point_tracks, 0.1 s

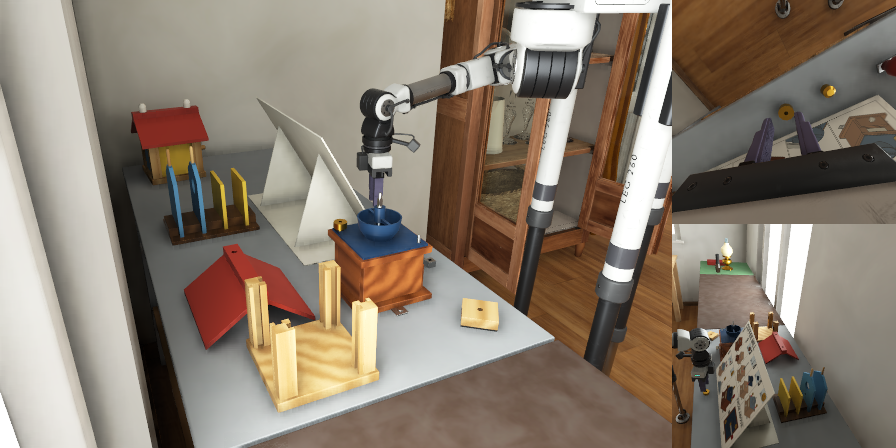R 95 -62 1250, 0 91 42, 16 42 -90, 30. Base. Camera 1288, 0 -91 -42
0: (376.2, 149.0, 1.199)
1: (372.2, 193.5, 1.272)
2: (377.0, 201.3, 1.227)
base: (0.000, 0.000, 0.000)

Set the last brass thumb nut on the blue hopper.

0: (375.9, 149.7, 1.199)
1: (371.7, 194.2, 1.272)
2: (376.9, 201.9, 1.227)
